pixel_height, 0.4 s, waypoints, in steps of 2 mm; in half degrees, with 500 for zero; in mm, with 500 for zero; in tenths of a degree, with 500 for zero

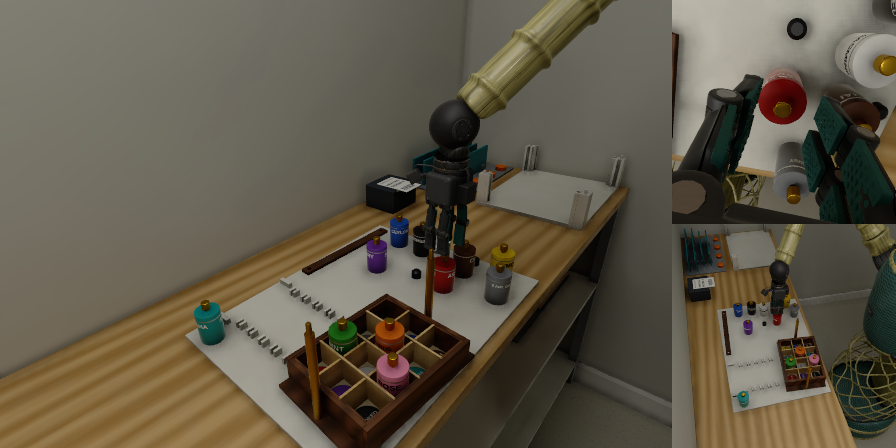R 197 403 721, -1 100 0, 75 1 66, 44. Base. Camera 1390, -3 44 90, 100 6 0

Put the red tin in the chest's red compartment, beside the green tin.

R444252478500500500485 B500500500
